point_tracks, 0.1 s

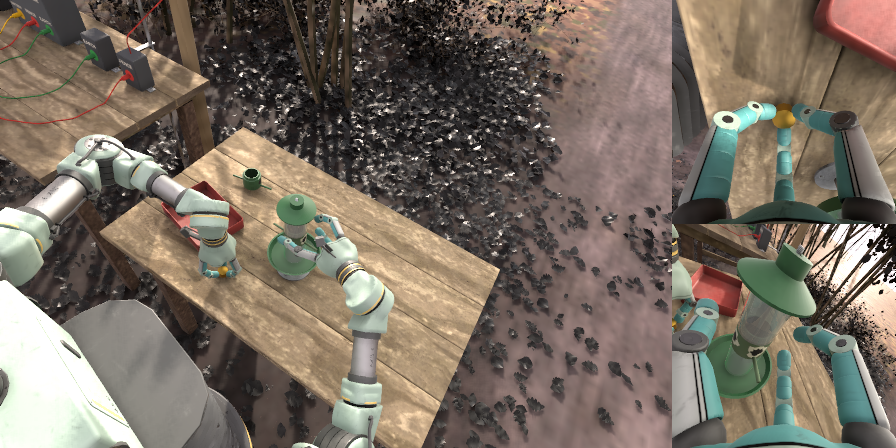R -49 10 907, -49 -58 65, 87 -33 36, 68, tips 0 -84 146, 18 11 147, -18 11 147. L -302 122 1024, -11 60 79, -10 -80 59, 22, tips 0 19 146, 17 -10 146, -17 -9 146. Base. Camera 1661, 11 -60 -79
0: (339.4, 260.1, 0.829)
1: (297.3, 233.6, 0.891)
2: (330.7, 221.2, 0.923)
3: (0.000, -0.084, 0.146)
4: (0.018, 0.011, 0.147)
5: (-0.018, 0.011, 0.147)
10: (215.8, 243.9, 0.929)
11: (222.3, 262.1, 1.036)
12: (221.1, 275.9, 1.012)
13: (0.000, 0.019, 0.146)
14: (0.017, -0.010, 0.146)
15: (-0.017, -0.009, 0.146)
base: (0.000, 0.000, 0.000)

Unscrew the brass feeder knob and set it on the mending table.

0: (332.3, 253.4, 0.844)
1: (291.6, 227.7, 0.906)
2: (324.5, 215.9, 0.938)
10: (216.2, 244.7, 0.932)
11: (222.6, 265.1, 1.035)
12: (221.8, 274.0, 1.019)
13: (0.000, 0.008, 0.141)
14: (0.005, -0.002, 0.140)
15: (-0.004, -0.001, 0.139)
